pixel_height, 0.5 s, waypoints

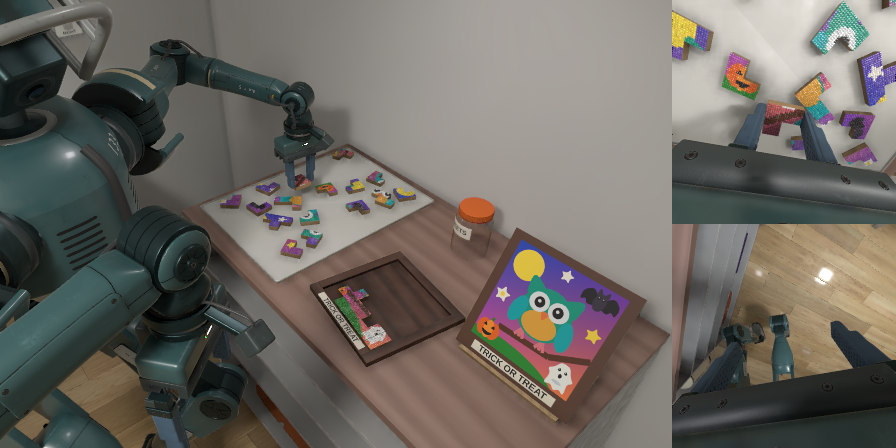R -145 505 349, 0 100 0, -20 0 -98, 110. L -81 705 1089, 0 100 0, -80 0 -60, 44. Base. Camera 756, 0 61 79, 100 -1 0

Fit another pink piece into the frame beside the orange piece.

R200391251 L325214056500567499497 B500500500
